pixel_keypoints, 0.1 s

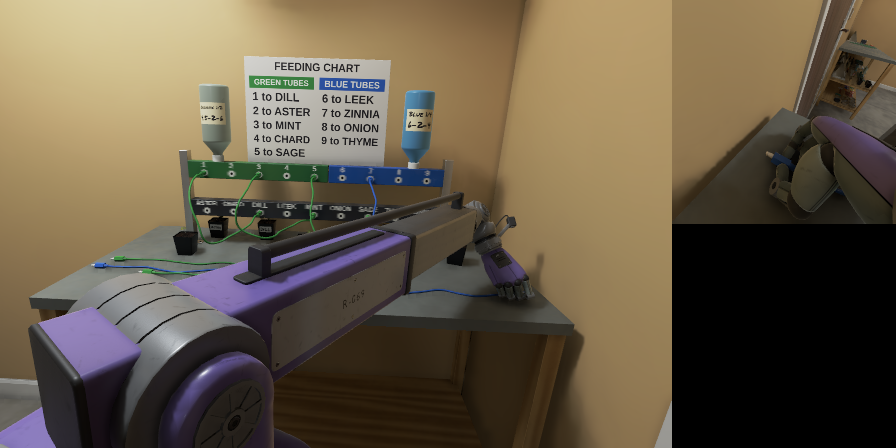R 454 182 867, 40 84 36, 11 35 -93, 0, tips 18 36 104, 20 58 103, 6 33 77, -8 29 70, -17 31 61. Base. Camera 402, 3 -96 -28

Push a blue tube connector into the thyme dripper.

R671551500t501517488i503485490m500499496r500499496l501500497 B500500500
